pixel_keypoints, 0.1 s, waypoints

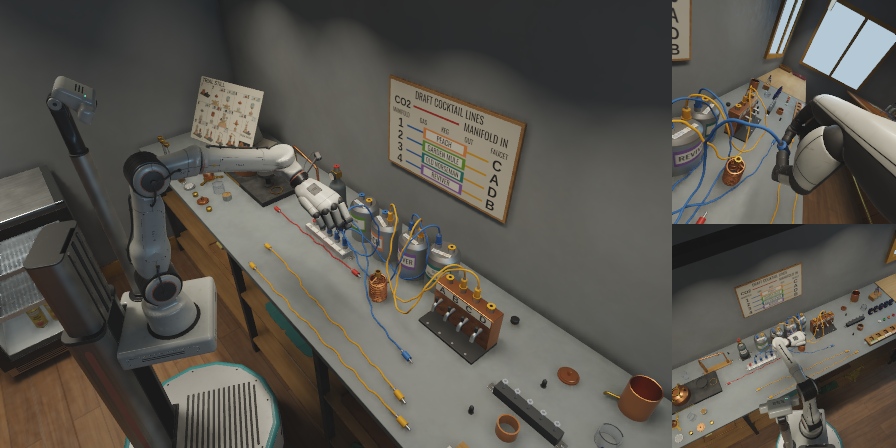R 20 14 1469, 40 78 49, 55 23 -80, 3, tips 25 49 155, 26 83 157, 9 64 89, -14 62 79, -32 60 72. Base. Camera 2029, -6 -79 -61

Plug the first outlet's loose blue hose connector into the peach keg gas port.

R490460500504505497506505502t502513494i502487493m500501499r500499499l501500500 B510569499
